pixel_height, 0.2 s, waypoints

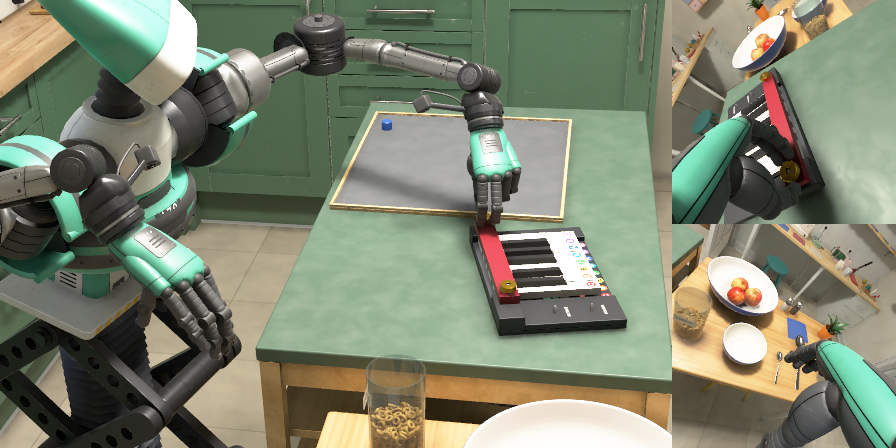R -207 696 1098, 1 100 0, 89 -1 -45, 96, tips 15 -12 123, 21 106 124, 4 106 125, -13 107 122, -28 104 102. L 210 849 1665, 0 100 1, -13 -1 99, 28, tips 15 -26 124, 25 -69 125, 5 -69 125, -10 -42 57, -22 -41 52. Base. Camera 915, -2 46 89, 100 4 0

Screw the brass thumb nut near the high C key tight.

R183328218500501501500t500500500 L483211066499455499501t500501500i499500500m501500500r500501504l500501503 B500500500
